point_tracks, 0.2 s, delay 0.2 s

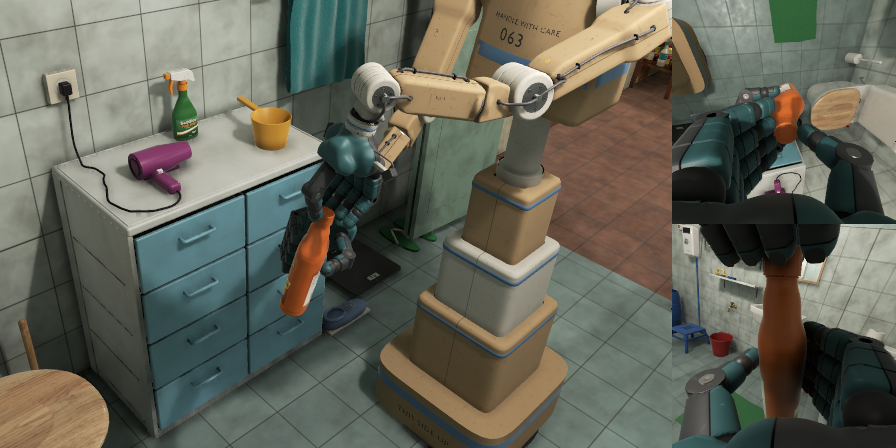R -58 72 1413, -35 50 -79, -90 -42 13, 54, tips 0 -46 180, 43 34 183, 14 34 183, -14 34 183, -43 34 183. L -14 -33 1330, -32 80 51, -70 16 -69, 30, tips 0 33 179, 43 -22 184, 14 -22 184, -14 -22 184, -43 -22 184. Camera 1792, 6 -83 -55
0: (328.0, 228.1, 1.508)
1: (323.2, 264.3, 1.409)
2: (292.3, 249.3, 1.418)
3: (0.000, -0.046, 0.180)
4: (0.043, 0.034, 0.183)
5: (0.014, 0.034, 0.183)
6: (-0.014, 0.034, 0.183)
7: (-0.043, 0.034, 0.183)
10: (347.9, 155.6, 1.269)
11: (319.4, 208.3, 1.313)
12: (336.9, 204.8, 1.348)
13: (0.000, 0.033, 0.179)
14: (0.043, -0.022, 0.184)
15: (0.014, -0.022, 0.184)
16: (-0.014, -0.022, 0.184)
17: (-0.043, -0.022, 0.184)

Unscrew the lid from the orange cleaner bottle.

0: (328.3, 227.7, 1.508)
1: (320.1, 261.9, 1.409)
2: (295.6, 249.8, 1.417)
3: (0.000, -0.026, 0.176)
4: (0.043, 0.025, 0.181)
5: (0.014, 0.025, 0.181)
6: (-0.014, 0.025, 0.181)
7: (-0.043, 0.025, 0.181)
10: (347.0, 154.8, 1.270)
11: (325.5, 209.7, 1.315)
12: (329.1, 202.2, 1.345)
13: (0.000, 0.014, 0.173)
14: (0.043, -0.014, 0.181)
15: (0.014, -0.014, 0.181)
16: (-0.014, -0.014, 0.181)
17: (-0.043, -0.014, 0.181)
